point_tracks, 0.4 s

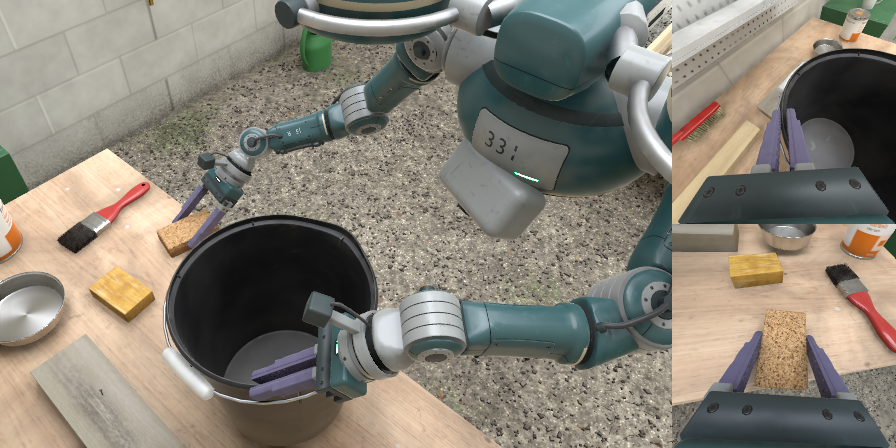R -301 15 1148, -64 75 15, -58 -60 55, 61. L -85 186 663, -78 38 50, 3 -77 64, 9. Camera 877, 1 -68 -73
0: (221.8, 184.7, 1.129)
1: (194.4, 242.8, 1.125)
2: (176.9, 218.2, 1.170)
10: (342.8, 355.5, 0.604)
11: (263.0, 371.6, 0.672)
12: (260.2, 395.0, 0.654)

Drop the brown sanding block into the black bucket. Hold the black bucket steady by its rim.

0: (219.5, 172.6, 1.106)
1: (190.4, 230.3, 1.104)
2: (174.7, 208.6, 1.143)
10: (342.7, 355.5, 0.604)
11: (262.5, 375.2, 0.669)
12: (260.6, 391.5, 0.657)
